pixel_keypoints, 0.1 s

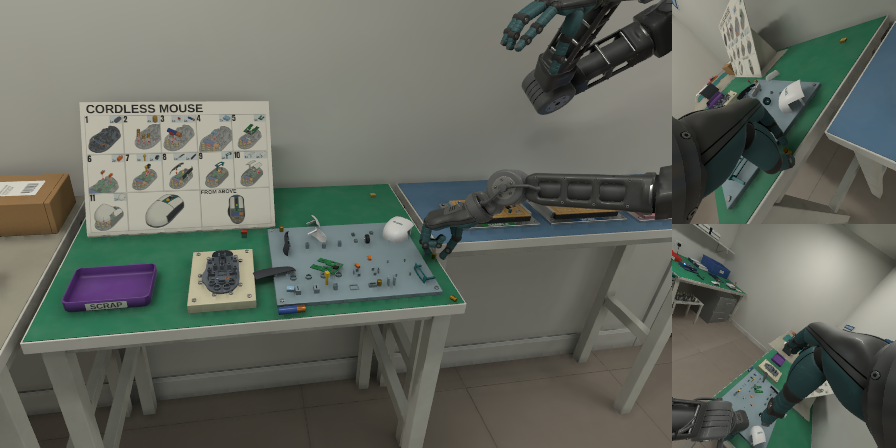R 358 -299 859, -39 87 30, -80 -16 -58, 96, tips 15 -12 123, 21 106 124, 4 106 125, -13 107 122. L 221 62 1072, -12 85 51, 94 25 -21, 9, tips 15 -30 124, 15 -64 125, 7 -43 75, -10 -40 66. Base. Camera 587, 5 -86 -50

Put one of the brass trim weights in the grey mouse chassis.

R735149500i500500500r500500500 L610470500602541501592537499t500497500i500502500m500500500r500500500
